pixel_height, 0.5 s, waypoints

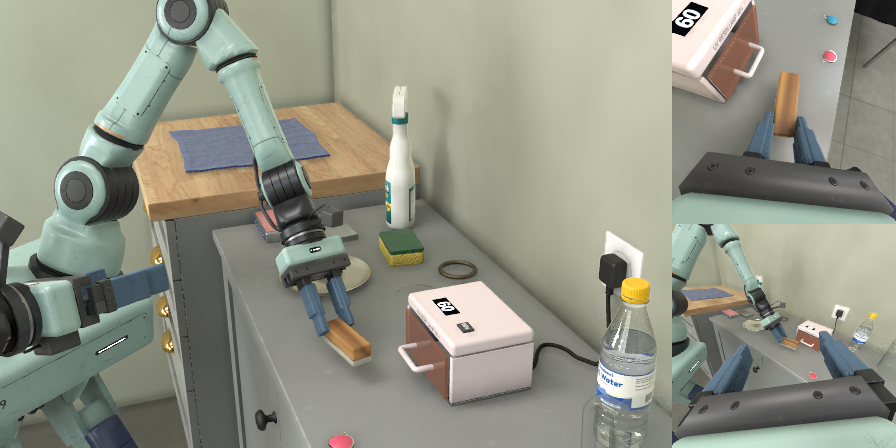R -242 403 820, 60 13 79, 78 -29 -55, 94. L -25 613 1088, 30 74 -60, -89 0 -45, 30. Camera 670, -1 39 92, 100 4 0

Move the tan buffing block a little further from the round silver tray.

R124281267 L337345029500500500490
